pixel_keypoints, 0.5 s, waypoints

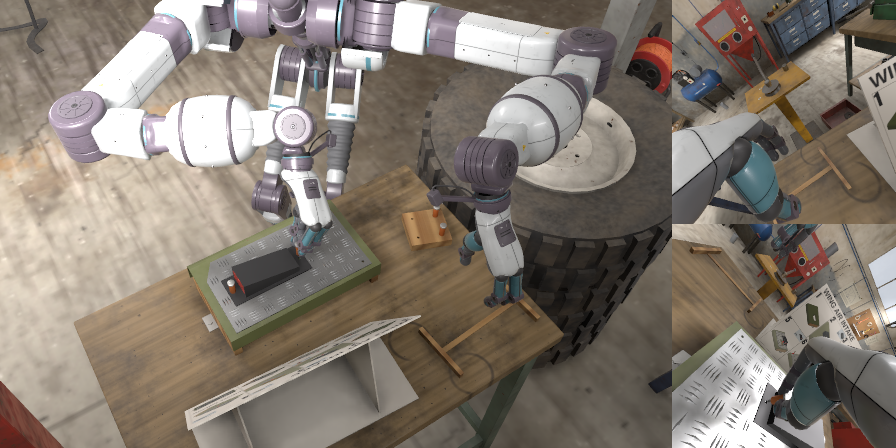R -76 44 1395, -31 73 61, 47 67 -57, 1, tips 22 41 153, 24 70 155, 9 56 79. L 274 101 1249, -9 49 87, -52 -77 37, 68, tips 22 -13 153, 33 -102 155, 9 -102 154. Base. Camera 1255, 0 -61 -79

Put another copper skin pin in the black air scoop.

R480471506462531504464538507t502508498i502491497m500500500 L662535500628549501657608499t500500500i500500500m500500500 B500500500
